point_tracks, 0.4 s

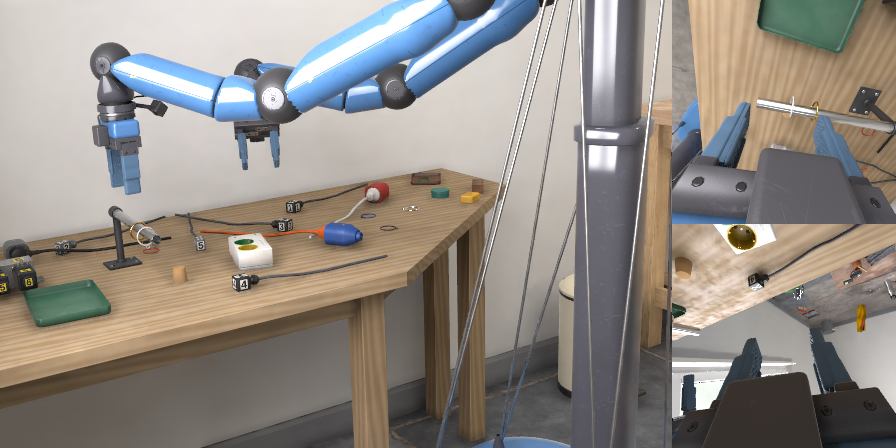R -155 -131 1829, 13 86 -49, 99 -9 12, 54. L -395 -75 1665, 5 96 27, -52 -20 83, 70. Base. Camera 573, -5 -96 -27
0: (254.3, 112.8, 1.888)
1: (241.6, 160.9, 1.825)
2: (277.4, 158.1, 1.834)
10: (117.1, 119.2, 1.633)
11: (116.8, 178.9, 1.702)
12: (132.4, 186.9, 1.627)
base: (0.000, 0.000, 0.000)

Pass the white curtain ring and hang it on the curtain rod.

done
